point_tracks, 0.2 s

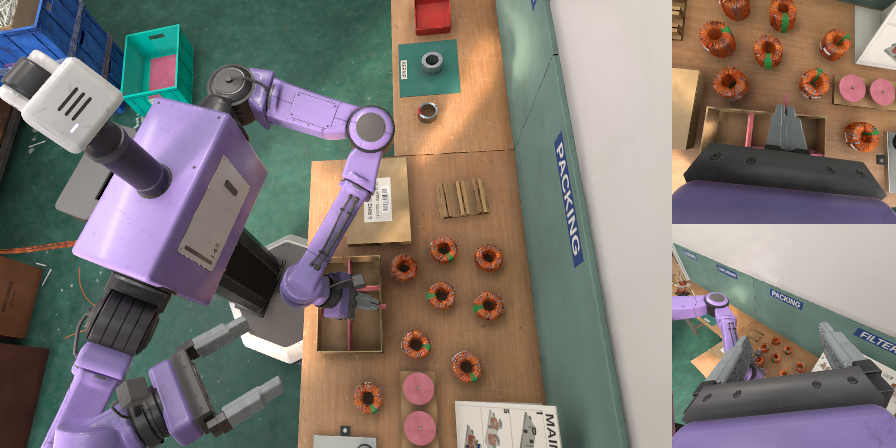R -105 172 586, 85 -42 32, 53 58 -62, 94. L 80 183 1031, 72 29 63, -9 94 -34, 2. Base. Camera 1165, -16 -34 -92
0: (165.3, 406.0, 0.548)
1: (237.4, 323.5, 0.622)
2: (273.9, 390.6, 0.551)
10: (331.9, 292.9, 0.955)
11: (369.5, 307.9, 1.027)
12: (370.1, 298.3, 1.034)
base: (0.000, 0.000, 0.000)

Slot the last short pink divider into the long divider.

0: (165.6, 405.2, 0.548)
1: (237.6, 322.8, 0.622)
2: (274.2, 389.7, 0.551)
10: (325.8, 302.2, 0.960)
11: (363.7, 313.6, 1.035)
12: (363.6, 304.9, 1.042)
